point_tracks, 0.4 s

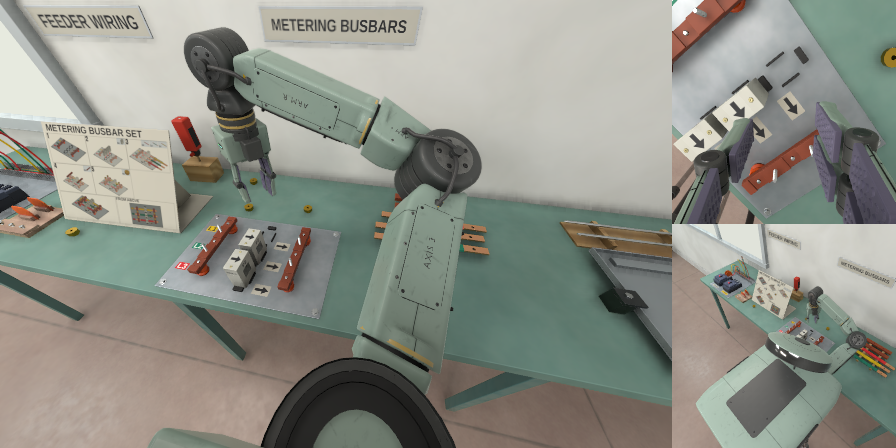R -181 -79 514, -4 68 74, 76 -46 46, 45. Base. Head 12 45. Camera 500, 0 -71 -71
0: (242.0, 138.8, 0.426)
1: (242.7, 194.4, 0.499)
2: (268.7, 183.3, 0.529)
base: (0.000, 0.000, 0.000)
head: (0.209, 0.784)

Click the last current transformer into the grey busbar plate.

0: (259.7, 112.0, 0.424)
1: (267.2, 173.8, 0.496)
2: (273.1, 156.7, 0.537)
